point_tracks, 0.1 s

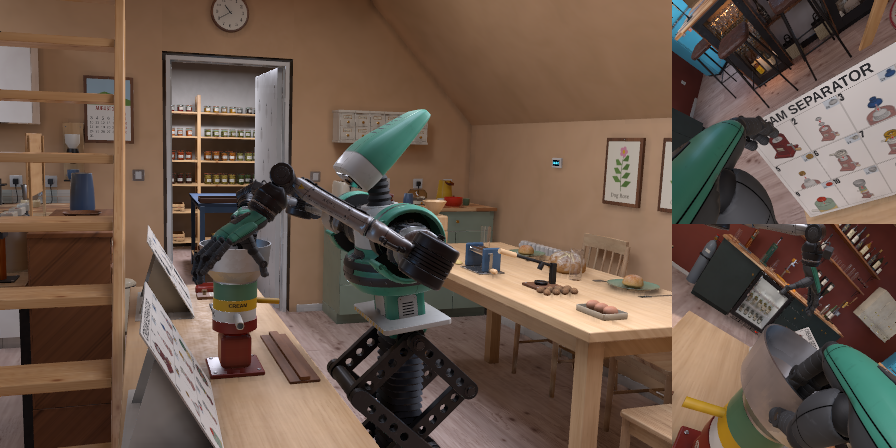R -233 67 1748, -2 96 -29, 10 -29 -95, 0, tips 16 41 123, 21 54 126, 4 49 124, -12 47 121, -28 50 110. L -208 105 1277, -2 99 12, 89 -4 45, 96, tips 15 23 117, 21 -116 118, 4 -117 119, -13 -117 115, -29 -114 95. Base. Camera 598, 2 -99 -12
0: (251.7, 205.6, 1.783)
1: (249.4, 248.4, 1.758)
2: (249.2, 246.6, 1.739)
3: (0.016, 0.041, 0.123)
4: (0.021, 0.054, 0.126)
5: (0.004, 0.049, 0.124)
6: (-0.012, 0.047, 0.121)
7: (-0.028, 0.050, 0.110)
10: (230.2, 216.1, 1.262)
11: (257.9, 273.9, 1.303)
12: (201.5, 278.4, 1.251)
13: (0.015, 0.023, 0.117)
14: (0.021, -0.116, 0.118)
15: (0.004, -0.117, 0.119)
16: (-0.013, -0.117, 0.115)
17: (-0.029, -0.114, 0.095)
base: (0.000, 0.000, 0.000)

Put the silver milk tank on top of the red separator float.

0: (251.9, 205.6, 1.784)
1: (249.6, 248.4, 1.759)
2: (249.4, 246.5, 1.740)
3: (0.013, 0.062, 0.114)
4: (0.020, 0.039, 0.120)
5: (0.005, 0.046, 0.123)
6: (-0.012, 0.045, 0.120)
7: (-0.027, 0.048, 0.109)
10: (230.4, 215.9, 1.262)
11: (258.1, 273.8, 1.303)
12: (201.7, 278.2, 1.251)
